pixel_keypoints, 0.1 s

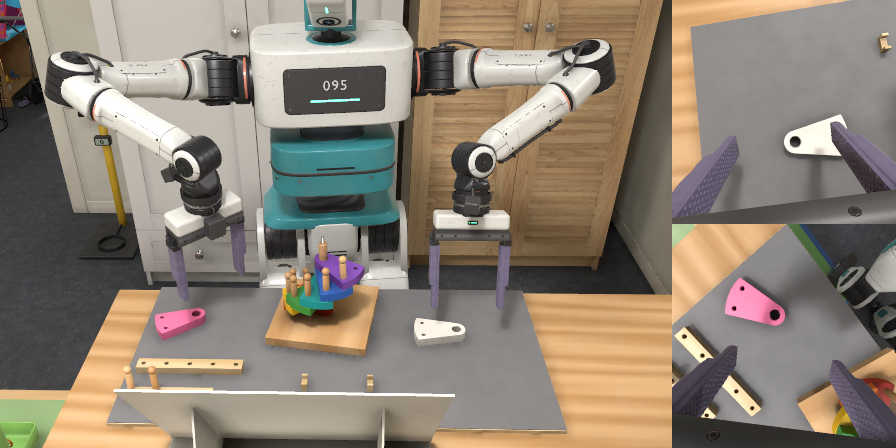R -230 102 1254, -2 81 59, 76 -37 53, 108. L 240 140 1239, 0 98 22, -100 -1 4, 108. Base. Camera 1681, -1 -85 -53

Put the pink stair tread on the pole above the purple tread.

R346523525320618526387583515 L632518500594612500664613500 B500500500
